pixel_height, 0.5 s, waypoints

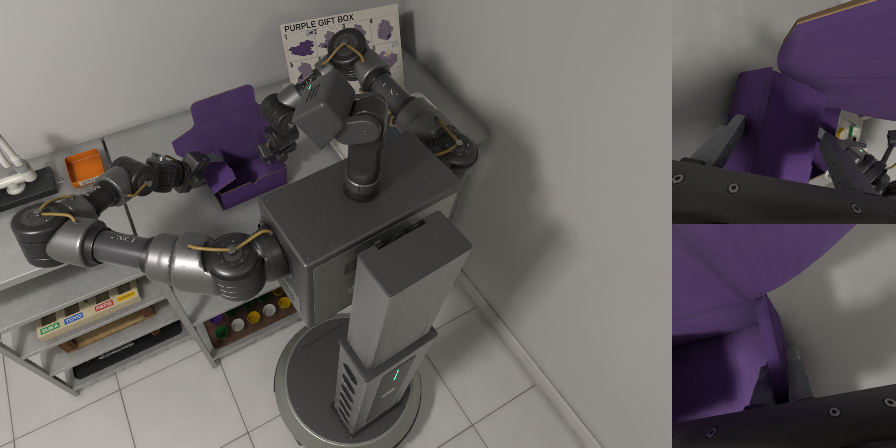R -175 1060 997, -23 89 39, 86 1 51, 9. L -341 990 877, 36 65 66, 60 -71 38, 85. Base. Camera 1091, 2 82 57, 100 -3 0

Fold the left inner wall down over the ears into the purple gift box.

R271158026504500501498 L208169101501500499479 B500500500
